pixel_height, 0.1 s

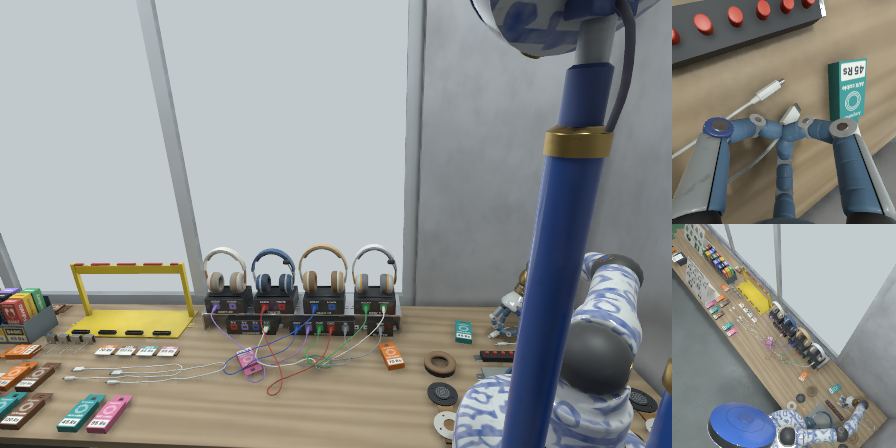R 519 761 1004, -45 89 -7, -54 -21 82, 1, tips 0 -11 131, 6 3 129, -8 5 131. Base. Camera 784, -1 33 94, 100 4 0

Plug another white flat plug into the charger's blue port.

R498327038500500500499t500503499i498499499m504497498 B500500500
